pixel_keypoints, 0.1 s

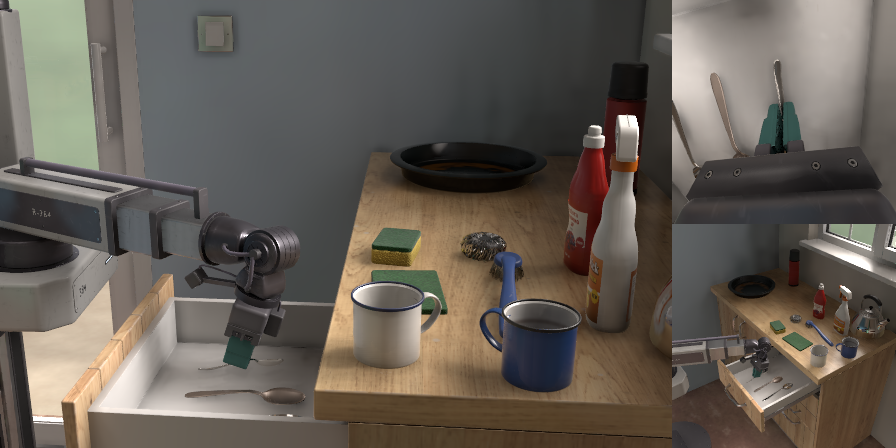R -151 203 1307, -31 90 31, 10 -30 95, 4. Base. Camera 1382, 0 -95 -31

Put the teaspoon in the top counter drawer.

R423593500399704493404686507
